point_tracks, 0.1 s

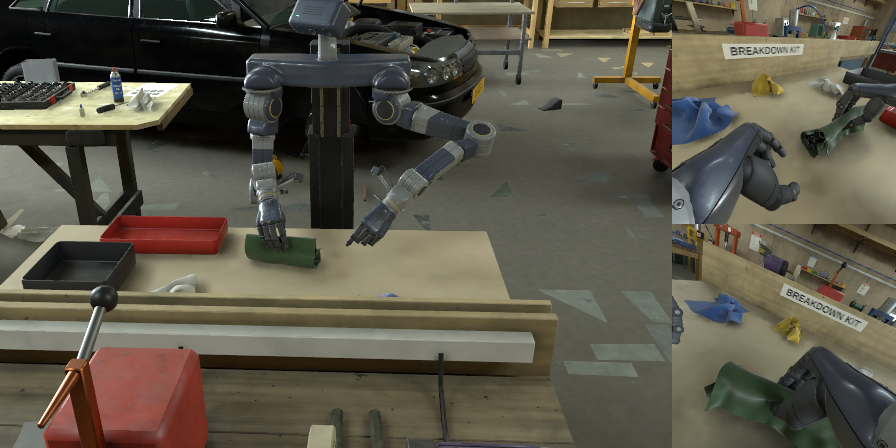R -149 62 1900, 29 95 15, -6 18 -98, 7, tips 15 26 125, 20 52 126, 3 45 124, -12 49 120, -27 50 109. L 48 42 1911, -59 60 53, 36 -39 85, 25, tips 15 -19 124, 15 -75 125, 6 -44 74, -10 -40 66, -21 -39 59. Base. Camera 1744, -1 -90 -43
0: (270.9, 204.8, 1.882)
1: (284.0, 243.4, 1.913)
2: (282.8, 245.3, 1.887)
3: (0.015, 0.026, 0.125)
4: (0.020, 0.052, 0.126)
5: (0.003, 0.045, 0.124)
6: (-0.012, 0.049, 0.120)
7: (-0.027, 0.050, 0.109)
10: (377.5, 212.3, 1.847)
11: (354.1, 234.4, 1.930)
12: (348.9, 240.8, 1.892)
13: (0.015, -0.019, 0.124)
14: (0.015, -0.075, 0.125)
15: (0.006, -0.044, 0.074)
16: (-0.010, -0.040, 0.066)
17: (-0.021, -0.039, 0.059)
base: (0.000, 0.000, 0.000)

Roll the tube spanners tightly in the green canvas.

0: (270.3, 204.9, 1.879)
1: (283.6, 243.5, 1.909)
2: (282.6, 245.1, 1.889)
3: (0.017, 0.050, 0.118)
4: (0.019, 0.036, 0.120)
5: (0.004, 0.041, 0.122)
6: (-0.012, 0.049, 0.121)
10: (377.6, 212.2, 1.847)
11: (354.1, 234.3, 1.930)
12: (348.9, 240.7, 1.892)
17: (-0.022, -0.039, 0.059)
